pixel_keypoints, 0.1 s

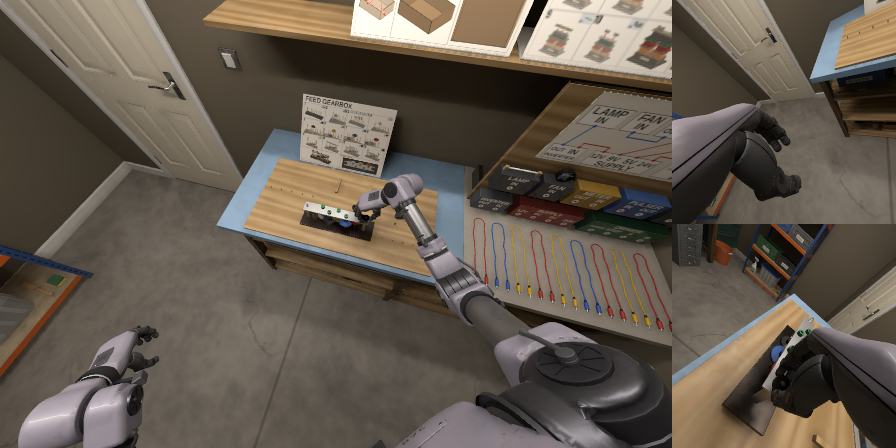R 116 -24 859, 1 48 88, -99 -14 8, 18, tips 15 30 124, 22 62 125, 5 63 125, -11 40 62, -27 38 56. L -477 322 582, 0 47 88, 49 77 -41, 44, tips 15 -18 124, 23 -76 126, 5 -76 125, -13 -76 122, -34 -77 109. Base. Head -29 62. Camera 871, 0 -47 -88

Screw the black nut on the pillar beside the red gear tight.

R533463500531491499526486503t501513496i499493498m500493497r500500497l500500499 L276684500319704497315663503t500501500i500500500r500500500l500500500 B500500500 E500499
